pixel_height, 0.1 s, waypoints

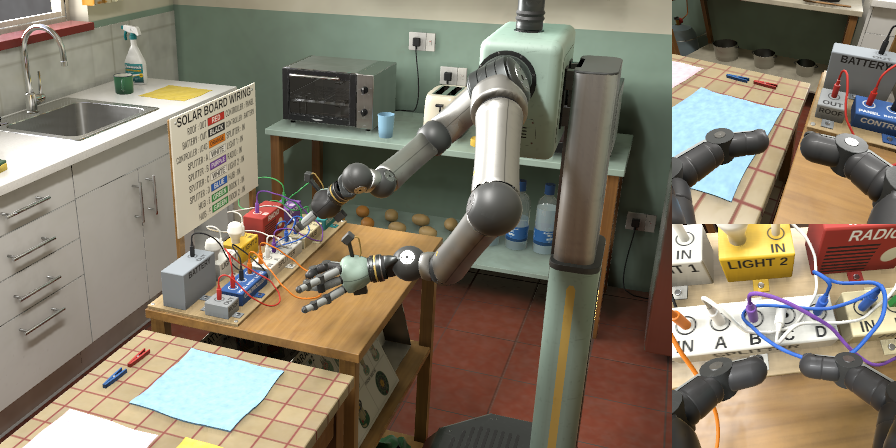R -87 820 2024, -62 69 38, 44 -10 89, 20, tips 0 -20 129, 23 101 130, 0 18 131, -23 103 129. L -64 789 1624, -97 21 9, 9 1 100, 20, tips 0 20 129, 23 -100 131, 0 -18 131, -23 -102 129. Base. Camera 947, 0 37 93, 100 -1 0

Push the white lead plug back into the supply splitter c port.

R299227116507510507499t500499500i500502499m500500500r500501501 L304279158500500500501t500500501i500498498m500500500r500500500 B500500500
